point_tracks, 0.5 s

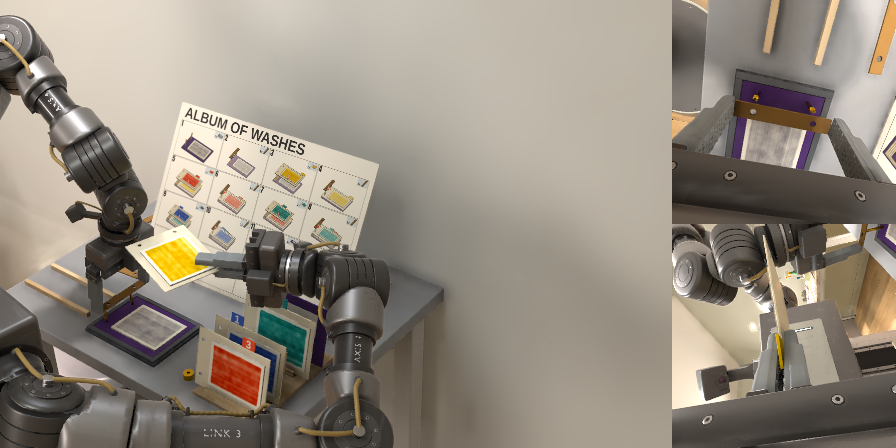R -196 58 1613, -98 -9 19, 3 83 56, 4. L -361 111 1811, -12 77 63, 60 -45 66, 96. Camera 1136, -2 -84 -54
0: (281.7, 269.7, 1.590)
1: (202.9, 255.7, 1.606)
2: (204.5, 268.6, 1.619)
10: (119.1, 234.6, 1.736)
11: (144.5, 272.8, 1.850)
12: (93.9, 306.4, 1.773)

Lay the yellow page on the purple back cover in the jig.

0: (279.7, 271.1, 1.590)
1: (201.4, 256.8, 1.608)
2: (202.6, 267.9, 1.619)
10: (118.0, 234.3, 1.739)
11: (142.8, 273.0, 1.852)
12: (93.3, 305.7, 1.777)
